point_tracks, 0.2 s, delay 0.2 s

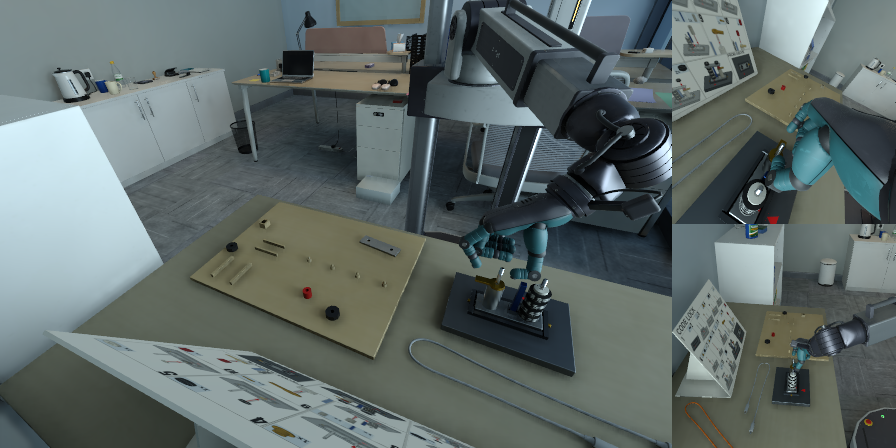R 242 77 467, -13 93 34, -94 -23 27, 21, tips 17 20 105, 17 76 105, 6 36 86, -9 31 78, -18 32 70. Base. Camera 443, -6 -81 -59
0: (519.1, 198.5, 0.427)
1: (507.0, 277.0, 0.462)
2: (478.7, 269.8, 0.473)
3: (0.017, 0.020, 0.105)
4: (0.017, 0.076, 0.105)
5: (0.006, 0.036, 0.086)
6: (-0.009, 0.031, 0.078)
7: (-0.018, 0.032, 0.070)
base: (0.000, 0.000, 0.000)

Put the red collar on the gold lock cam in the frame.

0: (498.4, 176.8, 0.409)
1: (487.0, 258.8, 0.448)
2: (462.3, 253.7, 0.456)
3: (0.017, 0.024, 0.103)
4: (0.017, 0.071, 0.105)
6: (-0.009, 0.031, 0.077)
